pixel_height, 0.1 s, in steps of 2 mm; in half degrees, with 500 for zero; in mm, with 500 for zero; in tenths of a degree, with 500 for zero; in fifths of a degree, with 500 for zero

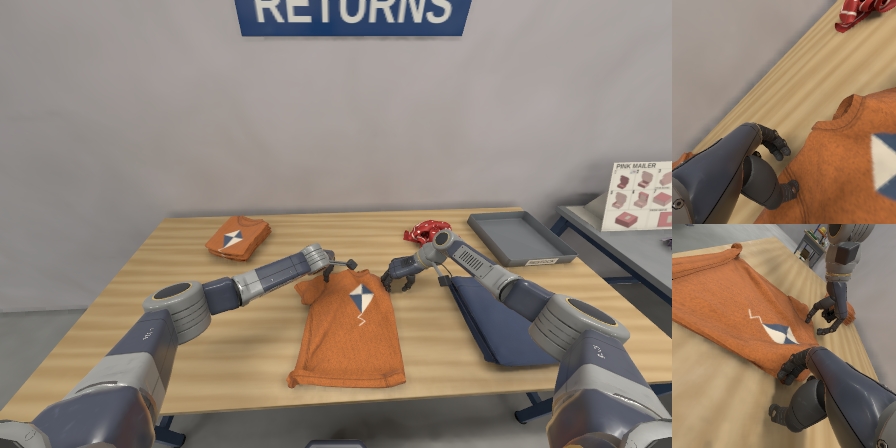R 207 663 443, 0 100 0, -100 0 9, 36, tips 15 21 125, 24 73 125, 6 72 126, -10 40 66, -22 39 60. L -29 663 503, 0 100 0, -14 0 -99, 36, tips 15 -21 124, 24 -72 125, 6 -72 125, -10 -40 67, -21 -39 60. Base. Head 0 40. Camera 1506, 0 65 76, 100 0 0

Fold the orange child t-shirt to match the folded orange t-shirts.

R396287422500500500501t500499500i500500500m500500500r500500500l500501500 L327273421500500500501t500500500i500500500m500499499r500500499l500500499 B500500500
